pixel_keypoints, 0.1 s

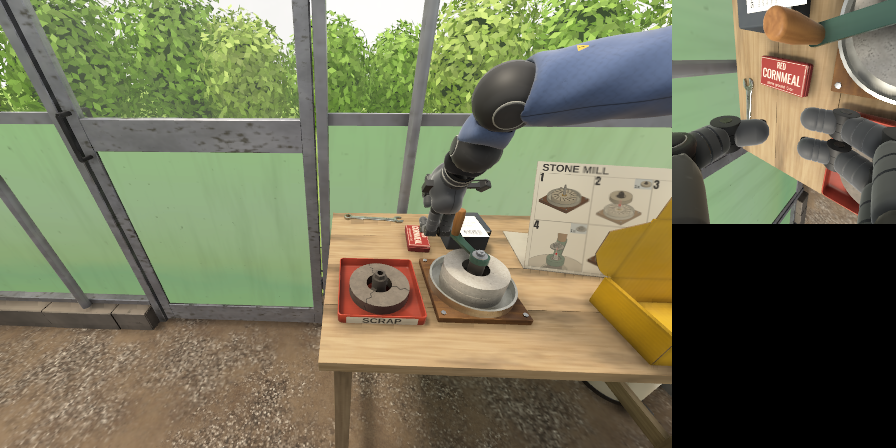R 234 -27 702, 1 37 93, -5 93 -36, 26, tips 0 -25 159, 15 24 160, -15 24 160. Base. Head 7 32. Camera 1332, 0 -84 -54

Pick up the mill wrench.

R598446523584462522579489524t500500500i500500500m500500500 B500500500
